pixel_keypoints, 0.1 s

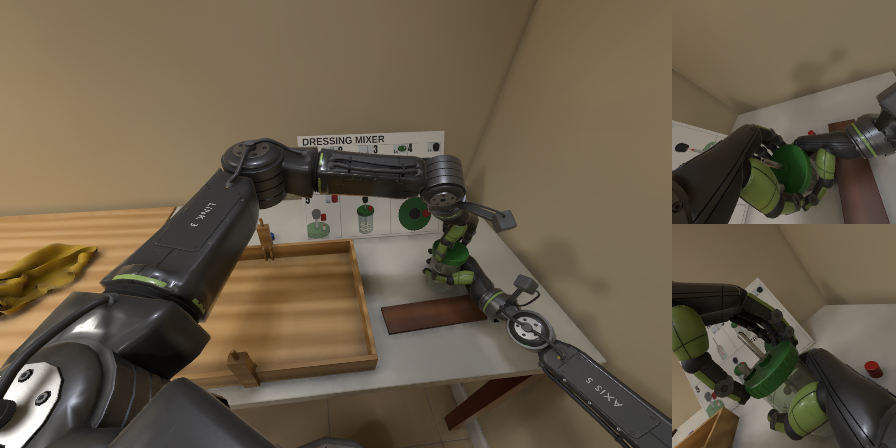R 234 96 602, -86 -14 49, 47 -59 65, 37, tips 15 18 123, 22 80 127, 4 60 125, -13 70 121, -28 78 109. L 257 57 550, -2 79 61, -81 35 -48, 68, tips 16 -8 125, 22 -92 125, 4 -91 125, -13 -84 122, -28 -86 109. Base. Head 28 41. Camera 524, 0 -76 -66

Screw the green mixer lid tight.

R650575504592567511595549495t499523496i500498500m501481490r500497499l501495500 L630470502598540525625532479t501466494i499523499m501513499r500501500 B500500500 E499500
